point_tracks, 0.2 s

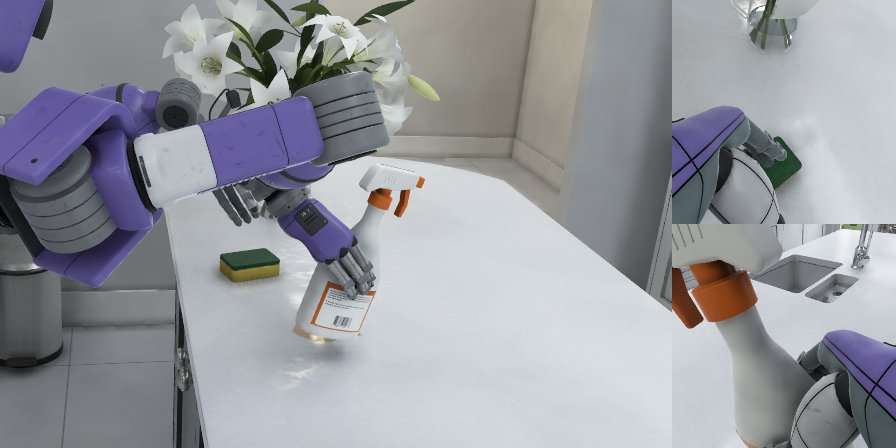R 24 72 1343, 34 68 65, 58 39 -71, 49, tips 15 15 124, 20 80 125, 5 79 126, -12 78 122. L -145 -25 1554, 54 84 -2, 11 -9 -99, 88, tips 15 5 125, 21 -97 127, 4 -98 125, -12 -99 122. Camera 660, 8 -94 -34
0: (322.4, 216.5, 1.265)
1: (337.3, 261.7, 1.367)
2: (365.0, 282.0, 1.318)
3: (0.015, 0.015, 0.124)
4: (0.020, 0.080, 0.125)
5: (0.005, 0.079, 0.126)
6: (-0.012, 0.078, 0.122)
10: (212.2, 150.0, 1.556)
11: (250.9, 204.9, 1.500)
12: (249.5, 211.9, 1.607)
13: (0.015, 0.005, 0.125)
14: (0.021, -0.097, 0.127)
15: (0.004, -0.098, 0.125)
16: (-0.012, -0.099, 0.122)

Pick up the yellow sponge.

0: (350.1, 223.7, 1.270)
1: (374.9, 263.3, 1.370)
2: (397.8, 278.0, 1.331)
3: (0.018, 0.056, 0.111)
4: (0.020, 0.055, 0.120)
5: (0.005, 0.064, 0.121)
6: (-0.011, 0.073, 0.121)
10: (210.7, 152.2, 1.550)
11: (252.2, 212.2, 1.516)
12: (244.1, 210.7, 1.621)
14: (0.021, -0.101, 0.125)
16: (-0.013, -0.099, 0.122)
